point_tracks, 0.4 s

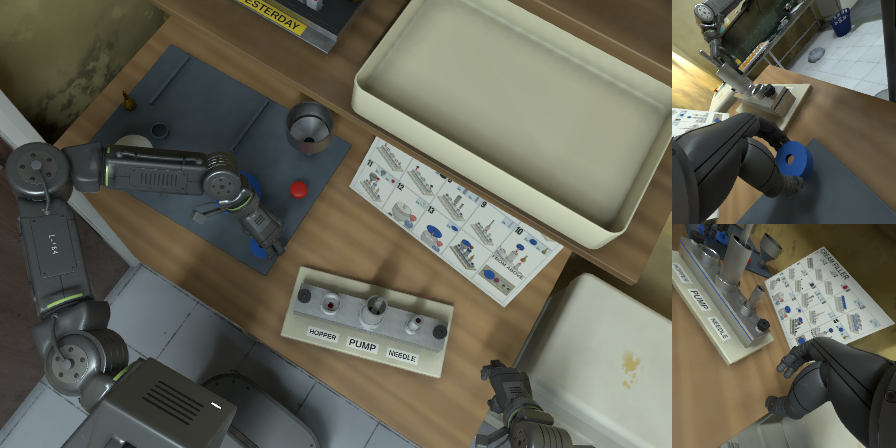R 278 298 1102, -5 33 94, -4 -94 33, 33, tips 13 17 104, 20 62 105, 5 62 105, -8 34 55, -18 32 50. L -148 41 1241, -5 33 94, -77 -62 18, 40, tips 12 -12 104, 20 -65 105, 5 -64 105, -8 -33 51, -17 -33 46. Base. Camera 1251, 5 -33 -94
0: (510.7, 382.7, 0.989)
1: (491.1, 403.7, 1.093)
2: (487.4, 373.6, 1.111)
3: (0.013, 0.017, 0.104)
4: (0.020, 0.062, 0.105)
5: (0.005, 0.062, 0.105)
6: (-0.008, 0.034, 0.055)
7: (-0.018, 0.032, 0.050)
10: (257.6, 223.5, 1.128)
11: (251.0, 234.1, 1.247)
12: (272.8, 252.4, 1.236)
13: (0.012, -0.012, 0.104)
14: (0.020, -0.065, 0.105)
15: (0.005, -0.064, 0.105)
16: (-0.008, -0.033, 0.051)
17: (-0.017, -0.033, 0.046)
base: (0.000, 0.000, 0.000)

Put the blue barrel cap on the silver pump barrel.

0: (511.1, 382.9, 0.989)
1: (491.5, 404.0, 1.094)
2: (487.7, 373.6, 1.111)
3: (0.014, 0.016, 0.104)
5: (0.006, 0.062, 0.105)
7: (-0.017, 0.032, 0.050)
10: (295.8, 237.0, 1.039)
11: (287.7, 249.5, 1.156)
12: (305.7, 264.4, 1.148)
13: (0.014, -0.031, 0.101)
14: (0.019, -0.055, 0.104)
15: (0.005, -0.055, 0.103)
16: (-0.008, -0.033, 0.049)
17: (-0.017, -0.033, 0.044)
